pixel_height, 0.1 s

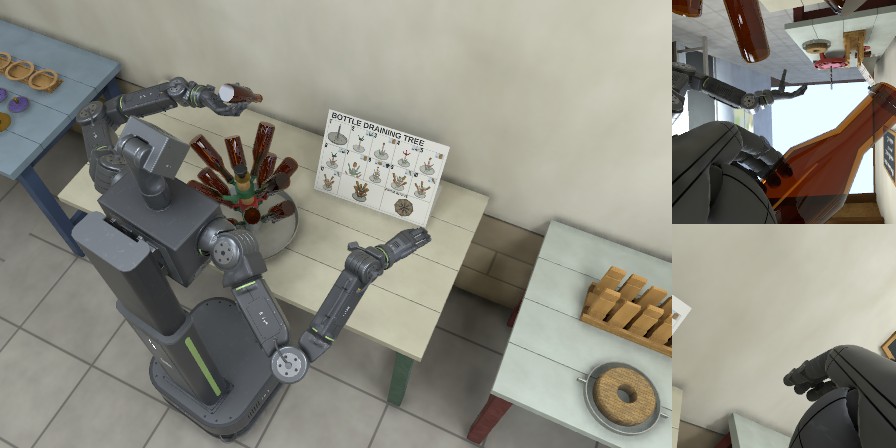R 180 1387 827, 43 84 33, 66 -55 52, 81, tips 12 -10 103, 17 88 105, 4 89 105, -10 90 103, -24 88 86. L -288 1214 1220, 81 -59 3, -37 -47 80, 43, tips 13 -12 104, 18 -68 105, 4 -68 105, -10 -69 102, -23 -67 92. Base. Camera 1727, -1 84 54, 100 1 0

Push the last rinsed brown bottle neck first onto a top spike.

R409244339500500500500t500500500i500501500m500500500l500500500 L239094514500500500485t501465489i500521495m499512497r500505500l500501500 B459463560
